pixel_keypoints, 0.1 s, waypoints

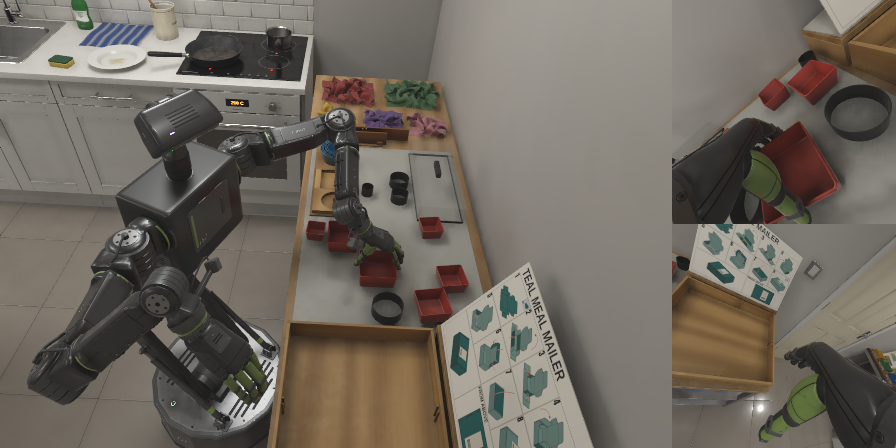R -187 276 906, -5 72 69, 90 33 -28, 96, tips 15 -12 123, 21 106 124, 4 106 125, -13 107 122, -28 104 102. L 128 121 1452, -3 73 69, -100 -5 1, 96, tips 15 19 120, 21 -106 124, 4 -104 125, -13 -103 121, -27 -92 108. Base. Camera 1140, 5 -72 -69

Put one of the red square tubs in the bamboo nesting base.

R393665500374701500426740500 L547495483524538484560541484t500480506i500508503m500504501r500503501l499492496 B500499500
